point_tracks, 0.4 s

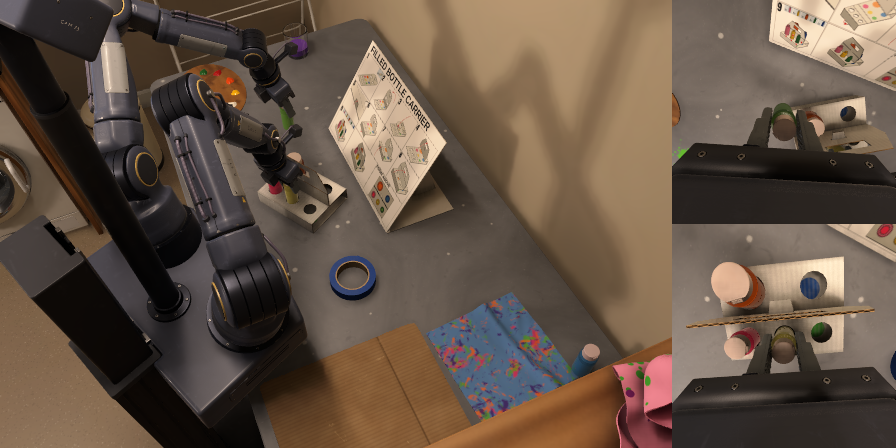R -118 -99 1532, 23 41 88, 78 46 -42, 28. L -128 -299 1549, 28 45 85, 59 62 -52, 30. Base. Camera 1250, -8 -60 -80
0: (273.8, 160.7, 1.426)
1: (282.1, 180.2, 1.542)
2: (296.1, 188.4, 1.522)
10: (268.2, 77.3, 1.447)
11: (290.8, 112.7, 1.536)
12: (280.3, 102.7, 1.562)
base: (0.000, 0.000, 0.000)

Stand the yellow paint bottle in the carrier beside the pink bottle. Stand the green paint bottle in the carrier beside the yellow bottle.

0: (274.6, 163.8, 1.435)
1: (283.1, 183.2, 1.550)
2: (296.2, 190.9, 1.531)
10: (268.3, 77.3, 1.447)
11: (290.5, 112.3, 1.537)
12: (280.7, 102.9, 1.561)
